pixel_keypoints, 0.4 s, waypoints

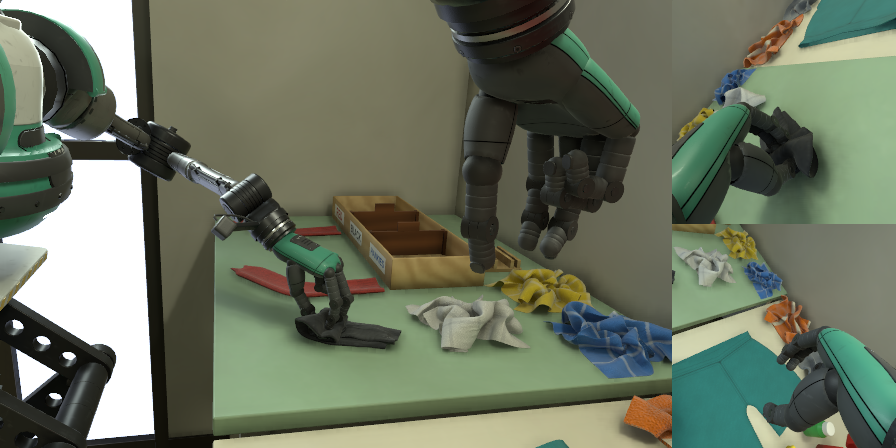R 117 11 354, -5 96 27, 78 -13 62, 49, tips 15 15 125, 23 79 126, 6 79 126, -10 40 66, -22 39 59. L -22 146 817, 14 97 18, -92 6 39, 7, tips 16 -39 122, 23 -61 124, 6 -60 124, -10 -42 57, -22 -41 51. Base. Camera 377, 4 -96 -26

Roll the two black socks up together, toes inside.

R703239499643537498704513498t500500500m500500500r500500500l500499499 L476529499482643497494643501t502480492i499512496m500511496r500499500l501500500 B500500500
